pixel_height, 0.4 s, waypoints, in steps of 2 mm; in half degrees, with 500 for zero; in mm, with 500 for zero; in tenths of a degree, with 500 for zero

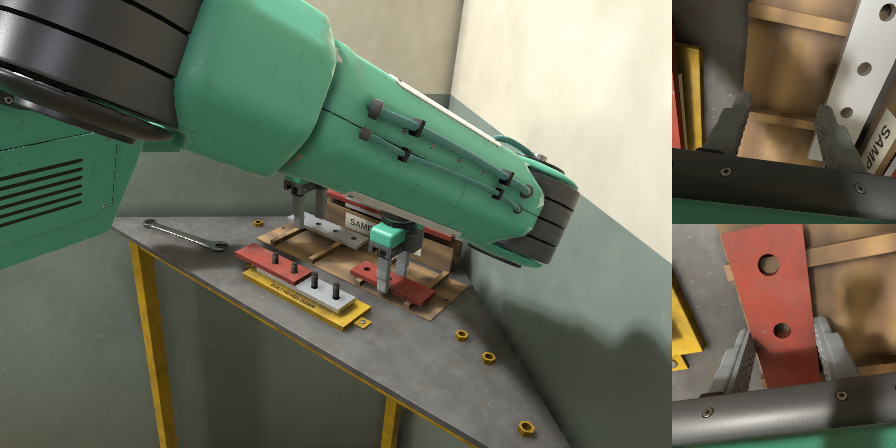R 129 525 826, -1 100 -1, 63 1 78, 50. L -34 475 974, -1 100 -1, 62 1 78, 56. Base. Camera 1403, 2 45 89, 100 -4 0

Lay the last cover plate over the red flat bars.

R391278439500500500490 L323209461501500499500 B500500500
